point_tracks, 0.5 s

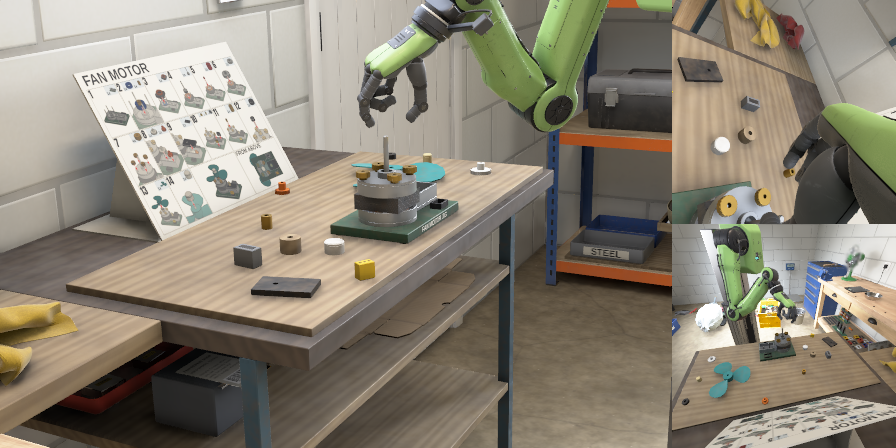R 83 -158 1536, -3 87 48, -95 13 -29, 31, tips 18 17 117, 17 81 121, 5 46 93, -10 41 66. Base. Camera 491, -4 -96 -29
0: (395.4, 40.5, 1.478)
1: (406.4, 115.7, 1.544)
2: (374.5, 119.1, 1.528)
3: (0.018, 0.017, 0.117)
4: (0.017, 0.081, 0.121)
5: (0.005, 0.046, 0.093)
6: (-0.010, 0.041, 0.066)
base: (0.000, 0.000, 0.000)

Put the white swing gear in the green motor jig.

0: (395.3, 40.4, 1.478)
1: (426.1, 113.6, 1.553)
2: (354.1, 121.3, 1.519)
3: (0.015, -0.012, 0.123)
4: (0.023, 0.106, 0.124)
5: (0.006, 0.106, 0.126)
6: (-0.010, 0.041, 0.065)
